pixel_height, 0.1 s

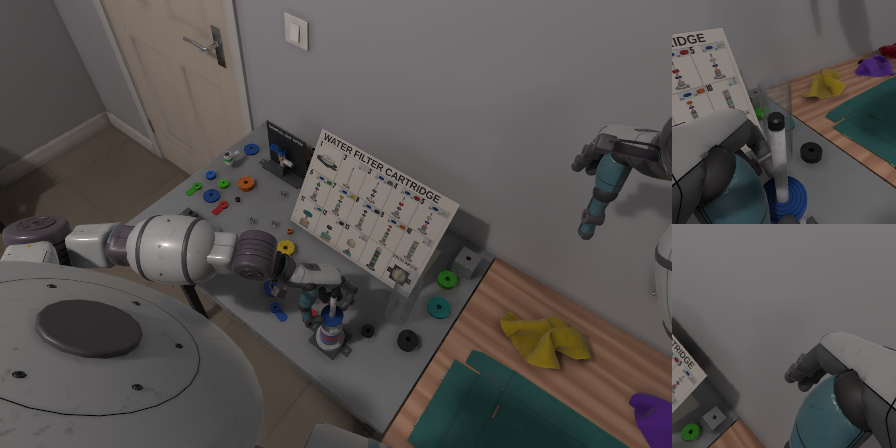R 425 497 437, 0 100 0, 31 0 95, 119, tips 21 -14 152, 30 130 154, 6 130 155. L 32 918 409, 25 88 -40, -85 0 -52, 29, tips 25 -25 136, 24 -91 138, 9 -56 78. Base. Camera 1063, 4 81 59, 100 -4 0

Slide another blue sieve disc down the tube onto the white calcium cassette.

R586193566 L331318123500500500497t499498499i500502500m500500500 B500500500
